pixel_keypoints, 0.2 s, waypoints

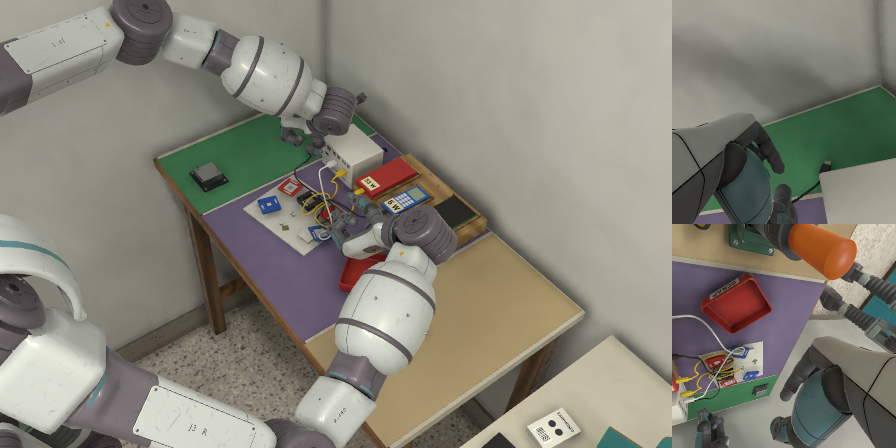R 19 -32 1419, -39 -64 66, -60 72 35, 12, tips 21 35 153, 23 81 155, 9 54 93. L -84 -189 1753, -1 58 82, 80 50 -34, 7, tips 24 -38 133, 26 -78 135, 9 -54 93. Base. Camera 1234, 1 -68 -74

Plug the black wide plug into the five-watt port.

R533533500514465499503486501t500500500i500500500m500500500 L465336500469389500463384499t500500500i500500500m500500500 B500500500
